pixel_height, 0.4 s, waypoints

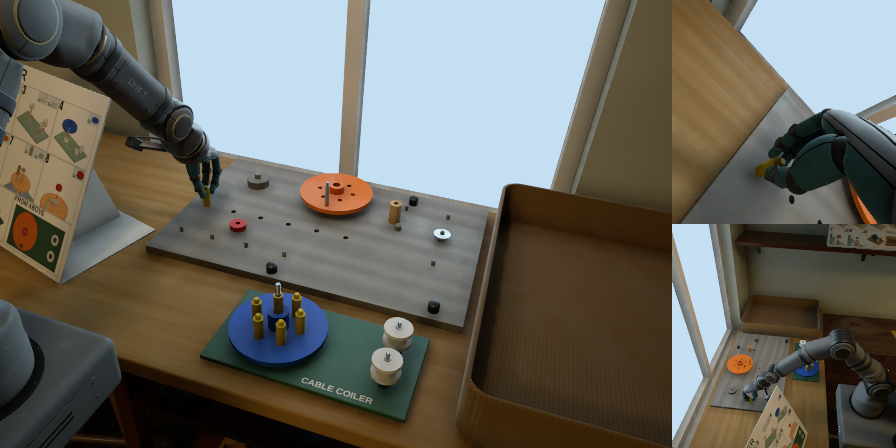R -217 563 922, 0 100 0, 35 1 94, 7, tips 13 29 104, 21 49 105, 5 50 105. Base. Camera 613, 2 56 83, 100 -4 0

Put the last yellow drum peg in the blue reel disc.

R205182066500500500493t500506498i499497499m500497499
